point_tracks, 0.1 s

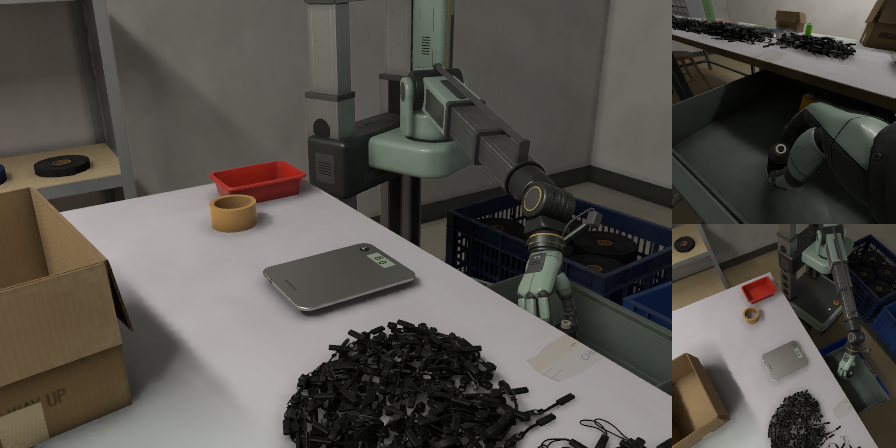R 385 183 1098, 34 94 3, -72 28 -63, 51, tips 15 14 125, 21 80 126, 4 80 125, -12 80 122. Camera 1269, -3 -93 -38
0: (537.3, 264.2, 1.094)
1: (571.2, 322.2, 1.120)
2: (550.2, 338.4, 1.075)
3: (0.015, 0.014, 0.125)
4: (0.021, 0.080, 0.126)
5: (0.004, 0.080, 0.125)
6: (-0.012, 0.080, 0.122)

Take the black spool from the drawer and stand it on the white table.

0: (539.6, 270.1, 1.095)
1: (572.7, 328.6, 1.119)
2: (553.1, 343.9, 1.077)
3: (0.015, 0.016, 0.124)
4: (0.021, 0.078, 0.126)
5: (0.004, 0.079, 0.125)
6: (-0.012, 0.079, 0.122)
